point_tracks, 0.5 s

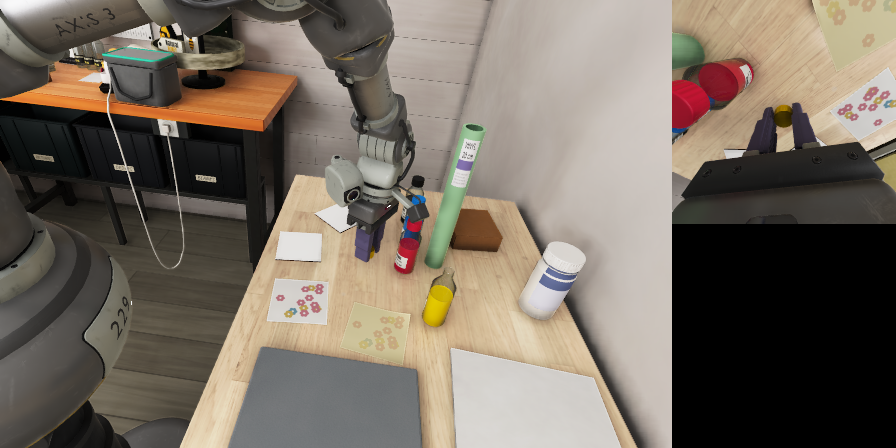R 60 47 714, -7 80 59, -60 44 -67, 25. Camera 1370, 8 -81 -59
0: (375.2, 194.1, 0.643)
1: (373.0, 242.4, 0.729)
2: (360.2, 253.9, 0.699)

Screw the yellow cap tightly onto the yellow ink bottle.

0: (428.0, 178.3, 0.538)
1: (414.4, 240.5, 0.615)
2: (408.7, 246.3, 0.602)
